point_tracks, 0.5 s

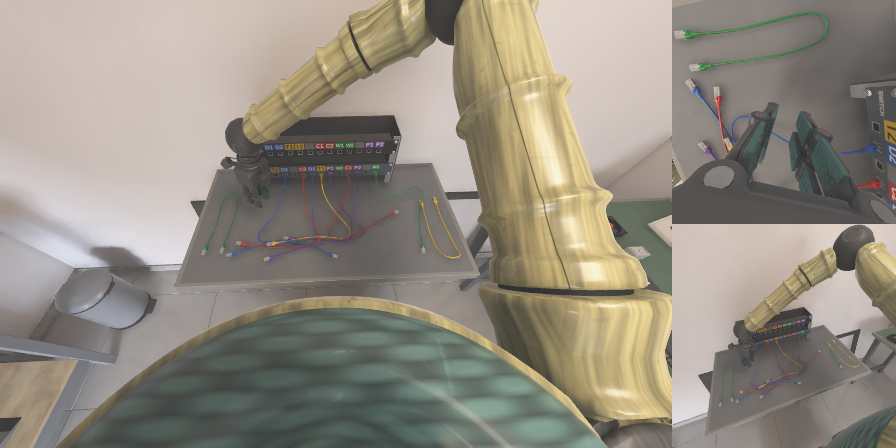R -251 -88 762, -14 52 84, 45 -72 52, 27. Base. Head -3 54. Camera 672, 0 -59 -81
0: (251.2, 169.3, 0.661)
1: (252.4, 200.6, 0.750)
2: (261.5, 191.0, 0.774)
base: (0.000, 0.000, 0.000)
head: (-0.048, 0.940)

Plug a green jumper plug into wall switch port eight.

0: (227.7, 180.2, 0.647)
1: (238.2, 214.7, 0.728)
2: (236.2, 203.9, 0.753)
